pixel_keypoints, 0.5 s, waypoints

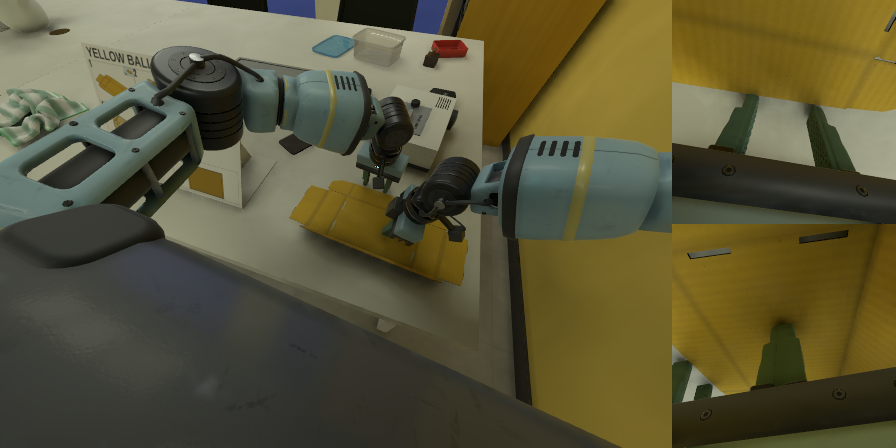R 124 16 537, -26 36 90, -34 84 -43, 0. L 110 -108 617, 3 39 92, -90 -40 19, 48. Camera 1229, 0 -53 -85

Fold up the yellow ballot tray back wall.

R578484532551508525549519525 L540393495526435497552447481
